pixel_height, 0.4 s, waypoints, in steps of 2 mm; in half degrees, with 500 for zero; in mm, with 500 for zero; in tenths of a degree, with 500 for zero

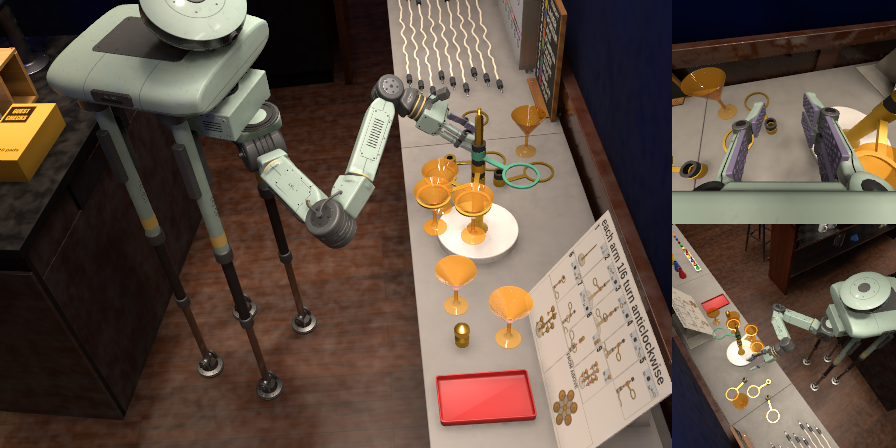R 202 1168 1444, 84 49 -22, -26 0 -97, 47. Base. Camera 2209, -9 70 71, 99 12 0

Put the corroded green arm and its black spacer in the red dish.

R458105585503499510500 B500500500
